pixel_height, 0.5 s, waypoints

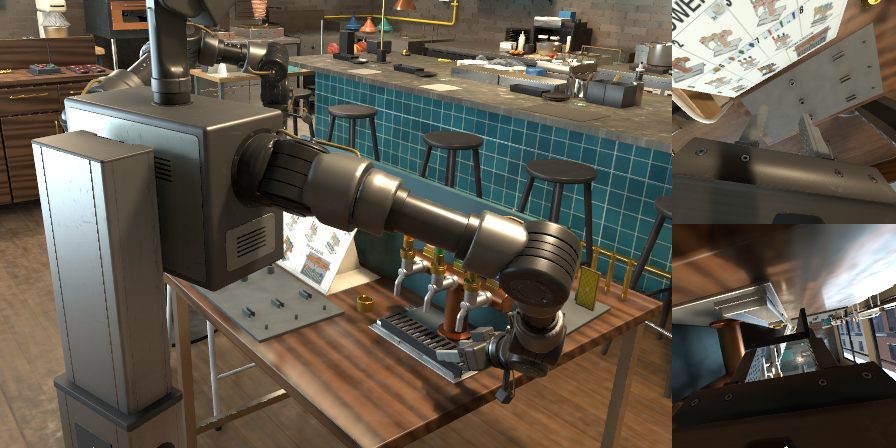R 261 738 1193, -53 45 72, -81 0 -59, 56. L -152 505 1727, 0 100 0, -10 0 -99, 44. Base. Camera 817, 1 36 93, 100 -2 0

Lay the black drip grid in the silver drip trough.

R465341081500499501491 L275166312 B500500500
